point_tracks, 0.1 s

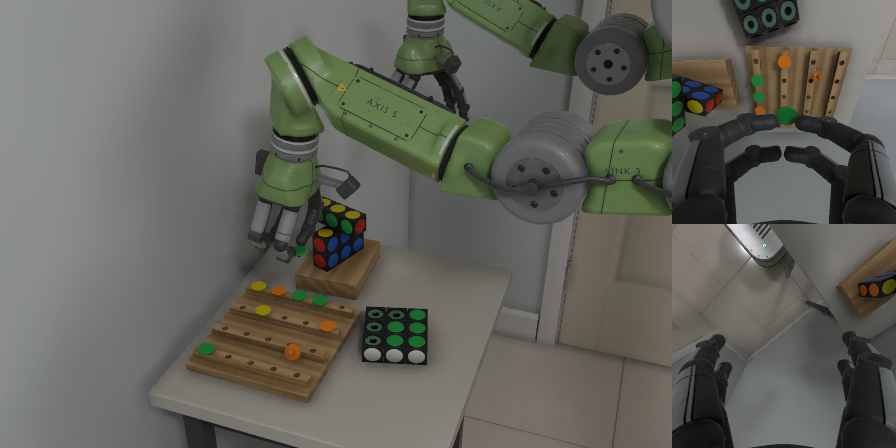R 144 -173 1345, 2 86 52, -88 27 -40, 126, tips 18 -74 147, 18 74 147, -18 74 147, -18 -74 147. L -70 31 1089, -12 82 56, -39 48 -79, 16, tips 18 18 131, 18 -14 131, -18 -10 128, -18 8 128. Base. Camera 1518, -2 -85 -52
0: (423.5, 50.6, 1.282)
1: (456.3, 110.6, 1.374)
2: (383.8, 129.2, 1.315)
3: (0.018, -0.074, 0.147)
4: (0.018, 0.074, 0.147)
5: (-0.018, 0.074, 0.147)
6: (-0.018, -0.074, 0.147)
10: (290.7, 170.4, 1.022)
11: (277.3, 252.9, 1.075)
12: (289.0, 239.5, 1.103)
13: (0.018, 0.018, 0.131)
14: (0.018, -0.014, 0.131)
15: (-0.018, -0.010, 0.128)
16: (-0.018, 0.008, 0.128)
base: (0.000, 0.000, 0.000)

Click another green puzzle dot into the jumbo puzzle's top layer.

0: (423.3, 50.7, 1.282)
1: (456.1, 110.7, 1.374)
2: (383.6, 129.3, 1.315)
10: (326.0, 175.2, 1.030)
11: (314.2, 254.2, 1.089)
12: (320.5, 246.3, 1.105)
13: (0.018, 0.014, 0.129)
14: (0.018, -0.007, 0.128)
